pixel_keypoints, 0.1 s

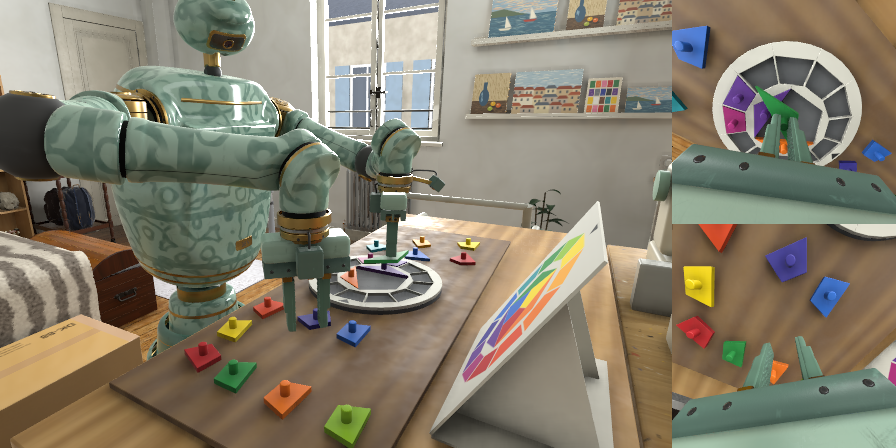R -40 130 554, 1 96 27, 97 -7 22, 32. L 112 50 813, -1 96 27, -13 27 -96, 11. Base. Camera 1143, -1 -96 -26

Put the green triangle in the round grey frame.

R454535407439680392475660429 L555457451553551457553546446 B500500500
